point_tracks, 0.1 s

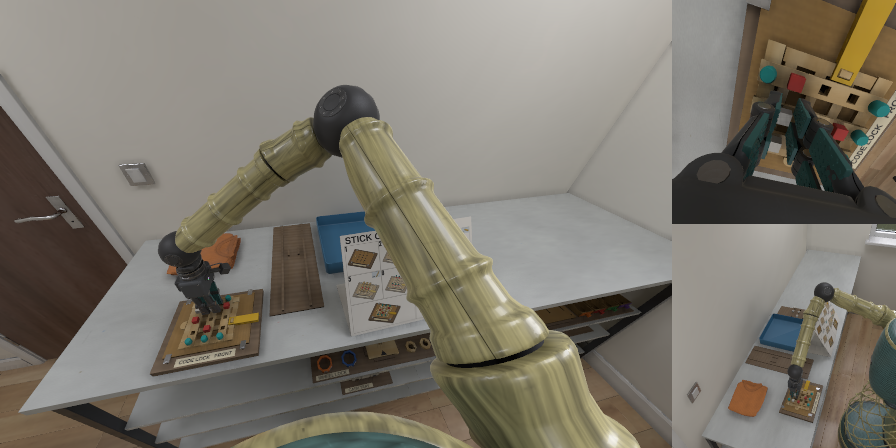R -378 244 679, -1 80 60, 20 59 -79, 17. Base. Camera 1501, 0 -80 -60
0: (196.2, 277.6, 0.607)
1: (211.8, 298.4, 0.693)
2: (208.8, 309.1, 0.664)
base: (0.000, 0.000, 0.000)

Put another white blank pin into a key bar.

0: (195.4, 271.0, 0.595)
1: (211.6, 292.1, 0.684)
2: (208.0, 304.5, 0.650)
